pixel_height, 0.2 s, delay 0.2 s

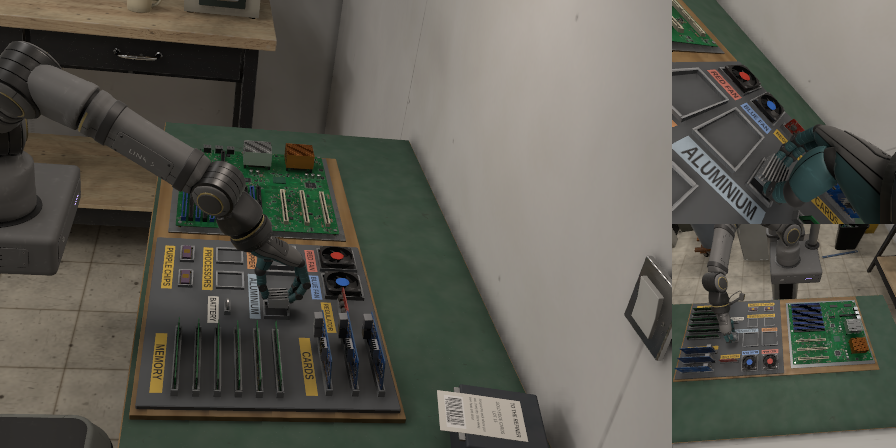R 10 747 1066, 0 100 0, 99 0 12, 27, tips 13 19 104, 20 59 105, 5 59 105. Base. Camera 798, 7 49 87, 99 -13 0

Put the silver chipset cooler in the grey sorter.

R278295049500500500485t502517495i499492498m499492497 B500500500
